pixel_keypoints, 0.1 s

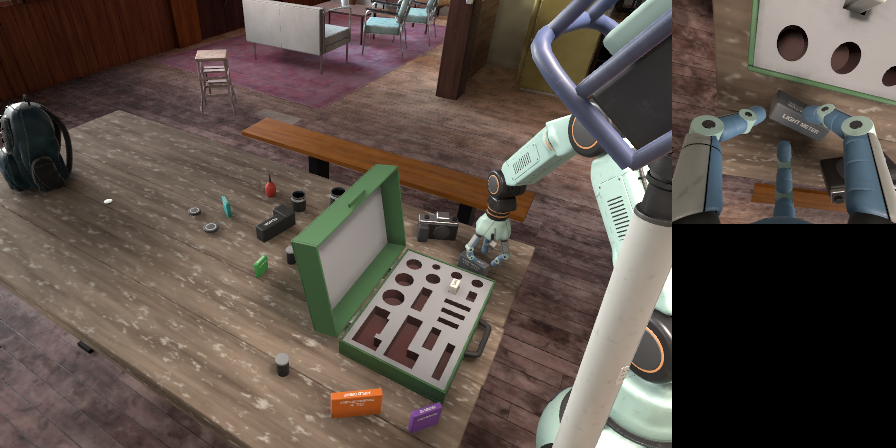R 432 95 1274, -2 79 61, -67 -46 58, 47, tips 0 -31 146, 27 16 146, -27 16 146. Base. Camera 921, 1 -80 -60

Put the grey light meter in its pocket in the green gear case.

R655504507657563504635544508t500500500i500500500m500500500
